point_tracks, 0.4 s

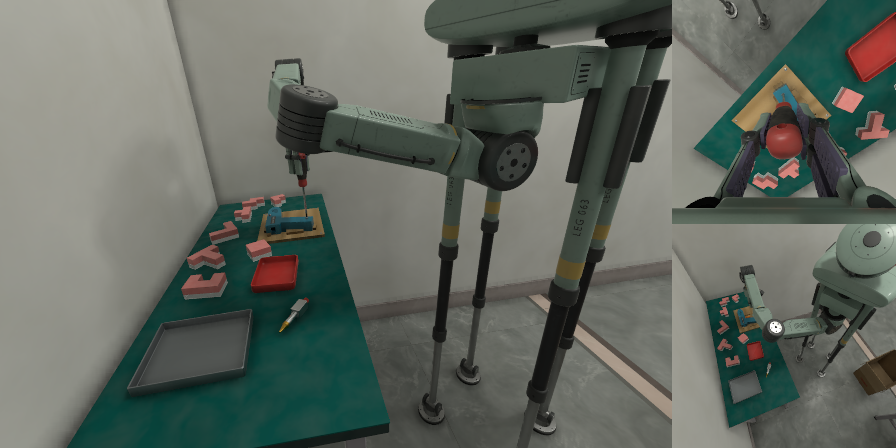R -103 -169 894, 7 91 40, -60 36 -72, 32. Base. Camera 414, -7 -91 -41
0: (294.7, 122.8, 0.846)
1: (305.6, 163.6, 0.913)
2: (293.7, 167.5, 0.876)
base: (0.000, 0.000, 0.000)

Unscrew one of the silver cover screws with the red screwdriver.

0: (295.0, 124.6, 0.848)
1: (298.6, 165.6, 0.916)
2: (301.9, 168.6, 0.879)
